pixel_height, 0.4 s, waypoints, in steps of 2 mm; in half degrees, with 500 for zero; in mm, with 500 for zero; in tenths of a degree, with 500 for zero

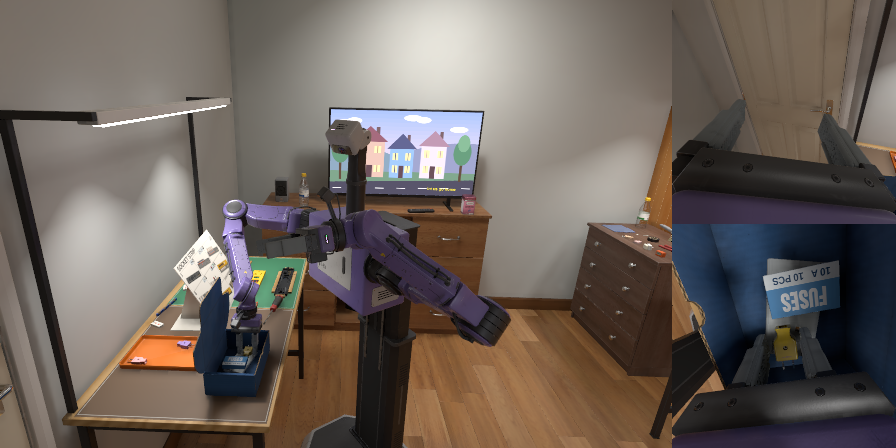R -285 861 1182, 0 99 -14, -100 0 2, 40. L -128 302 734, -93 7 -37, -34 30 89, 94. Base. Camera 1687, 1 32 95, 100 -2 0

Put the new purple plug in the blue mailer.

R243307492497530501500 L266247692 B500500500
